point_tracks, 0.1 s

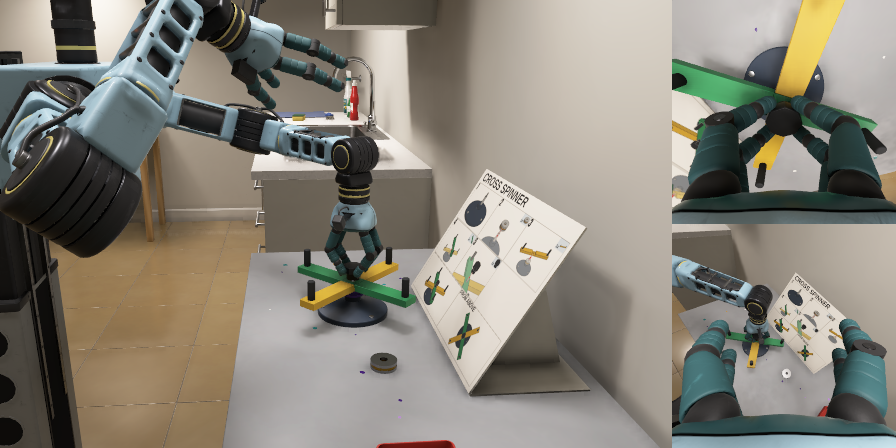R -50 -208 857, 61 30 73, 78 -6 -62, 112, tips 19 -66 131, 19 66 131, -19 66 131, -19 -66 131. L 33 84 1136, -1 96 29, -92 -12 36, 14, tips 19 15 130, 19 -16 130, -19 -17 131, -19 17 130. Base. Camera 502, 1 -96 -29
0: (242.2, 38.2, 0.769)
1: (269.4, 91.0, 0.898)
2: (336.2, 71.8, 0.816)
3: (0.019, -0.066, 0.131)
4: (0.019, 0.066, 0.131)
5: (-0.019, 0.066, 0.131)
6: (-0.019, -0.066, 0.131)
10: (353.0, 206.7, 1.101)
11: (344.0, 264.7, 1.142)
12: (360.3, 267.2, 1.130)
13: (0.019, 0.015, 0.130)
14: (0.019, -0.016, 0.130)
15: (-0.019, -0.017, 0.131)
16: (-0.019, 0.017, 0.130)
base: (0.000, 0.000, 0.000)

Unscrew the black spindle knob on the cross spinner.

0: (242.4, 38.1, 0.770)
1: (269.5, 91.0, 0.899)
2: (336.2, 71.7, 0.817)
10: (353.5, 206.4, 1.102)
11: (347.3, 265.9, 1.135)
12: (357.3, 265.3, 1.139)
13: (0.019, 0.002, 0.124)
14: (0.019, 0.002, 0.122)
15: (-0.019, 0.005, 0.122)
16: (-0.019, -0.004, 0.121)
